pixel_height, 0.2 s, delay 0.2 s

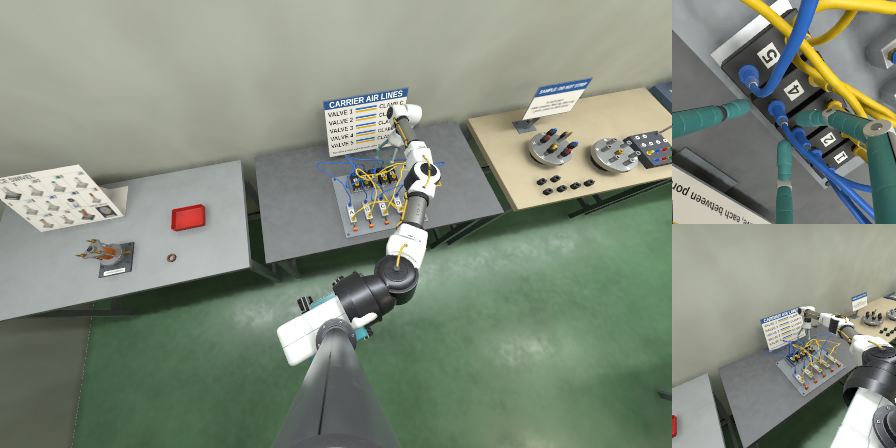R 248 1029 739, -24 95 -18, -76 -30 -58, 43, tips 0 -45 200, 17 10 199, -17 10 199. Base. Head -28 69. Camera 1140, 0 93 36, 100 0 0

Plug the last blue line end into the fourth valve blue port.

R384158151500500500501t500498500i500501500m500500500 B500500500
